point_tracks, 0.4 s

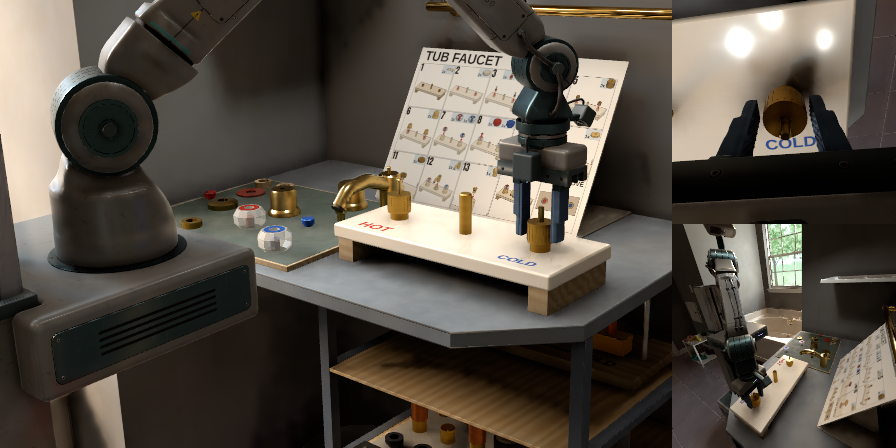R 276 7 1308, 4 95 30, 70 19 -69, 45. Base. Camera 496, -4 -95 -30
0: (541.2, 141.6, 1.272)
1: (519.1, 223.7, 1.330)
2: (559.3, 232.9, 1.285)
base: (0.000, 0.000, 0.000)

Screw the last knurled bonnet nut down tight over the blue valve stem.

0: (540.5, 141.6, 1.272)
1: (515.6, 230.1, 1.304)
2: (561.7, 226.2, 1.311)
